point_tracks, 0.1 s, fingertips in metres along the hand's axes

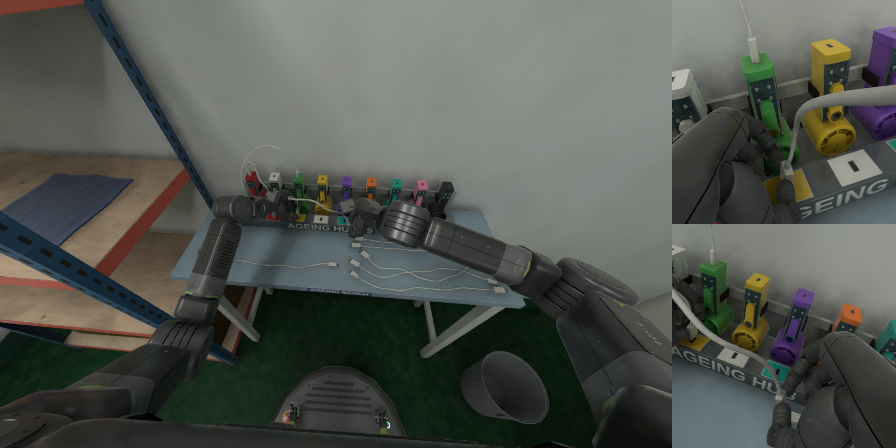R 38 9 604, -41 50 77, 9 -81 58, 1, tips 17 35 106, 18 57 108, 7 45 62, -10 42 56, -22 41 51. L -123 -31 725, 54 49 69, -7 84 -54, 4, tips 17 -34 106, 18 -60 108, 7 -45 62, -10 -43 56, -22 -42 51. Base. Camera 580, 0 -65 -76
0: (372.8, 200.6, 0.512)
1: (348.8, 229.5, 0.598)
2: (349.2, 223.0, 0.610)
3 thumb: (0.017, 0.035, 0.106)
4 index: (0.018, 0.057, 0.108)
5 middle: (0.007, 0.045, 0.062)
6 ring: (-0.010, 0.042, 0.056)
7 little: (-0.022, 0.041, 0.051)
10: (269.7, 191.6, 0.642)
11: (296.3, 216.3, 0.718)
12: (297.5, 210.4, 0.731)
13 thumb: (0.017, -0.034, 0.106)
14 index: (0.018, -0.060, 0.108)
15 middle: (0.007, -0.045, 0.062)
16 ring: (-0.010, -0.043, 0.056)
17 little: (-0.022, -0.042, 0.051)
base: (0.000, 0.000, 0.000)

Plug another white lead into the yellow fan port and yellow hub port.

0: (372.8, 200.6, 0.512)
1: (348.8, 229.3, 0.598)
2: (349.2, 223.2, 0.610)
3 thumb: (0.018, 0.043, 0.102)
4 index: (0.019, 0.049, 0.104)
6 ring: (-0.011, 0.042, 0.056)
7 little: (-0.021, 0.041, 0.051)
10: (270.2, 193.0, 0.645)
11: (296.9, 217.0, 0.722)
12: (297.9, 212.0, 0.733)
13 thumb: (0.019, -0.045, 0.100)
14 index: (0.020, -0.049, 0.102)
16 ring: (-0.010, -0.043, 0.055)
17 little: (-0.021, -0.041, 0.051)
